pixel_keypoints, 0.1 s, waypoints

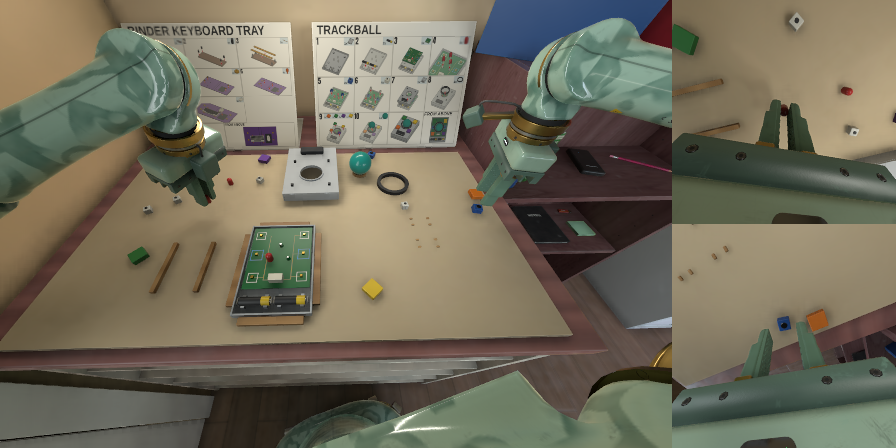R 294 -61 437, 0 62 79, 19 -77 61, 31. L -250 -53 428, -19 55 82, 42 -71 57, 10. Base. Head -16 51. Camera 363, 0 -63 -78

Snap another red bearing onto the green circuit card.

R690366500651465500646439500 L361385476384460473377472484 B500500500
